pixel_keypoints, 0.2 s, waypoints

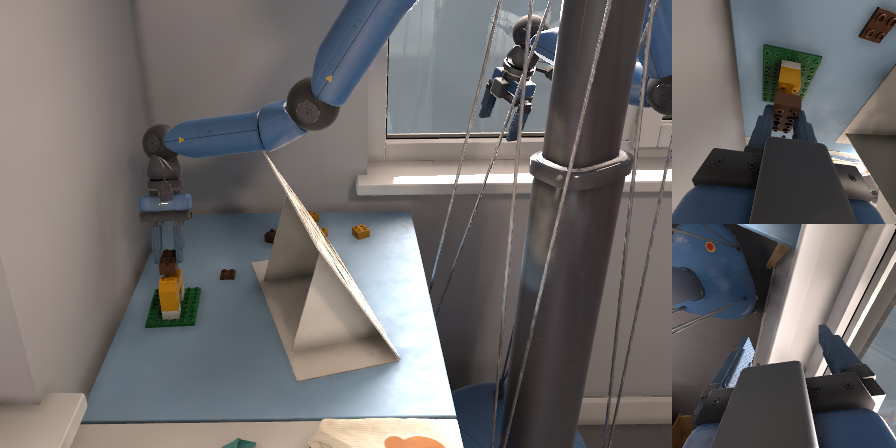R 375 -231 1665, -16 78 61, -45 -61 65, 94. L -330 65 1430, 4 99 11, 100 -4 6, 31. Base. Camera 1570, -1 -88 -47

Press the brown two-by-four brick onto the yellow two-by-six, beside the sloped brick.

R677280500 L330457500344547500324548500 B500500500
